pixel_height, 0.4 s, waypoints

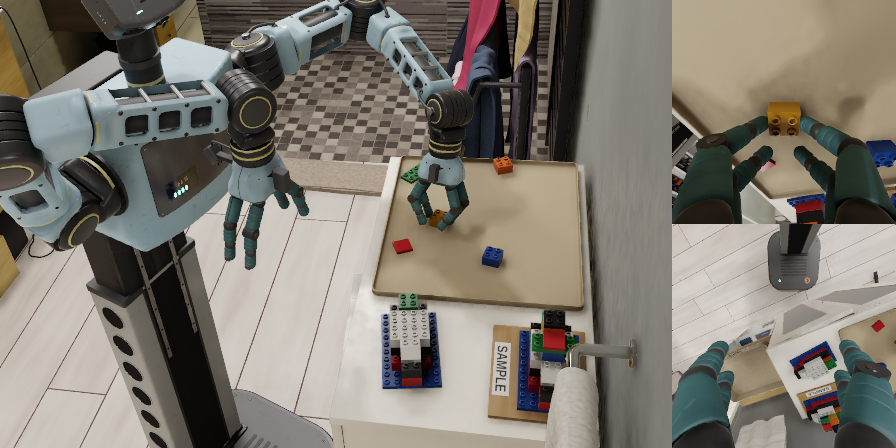R -166 777 919, 0 100 0, 55 0 83, 112, tips 19 -66 131, 19 66 131, -19 66 131, -19 -66 131. L 109 1031 1224, -13 97 -22, 87 0 -50, 29, tips 19 22 132, 19 -23 131, -19 -20 131, -19 19 131. Base. Camera 1062, -5 64 76, 100 8 0

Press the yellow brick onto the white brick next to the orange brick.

R267229285500500500500 L435217030500500500501t500500500i500499500m500508500r500491500 B500500500
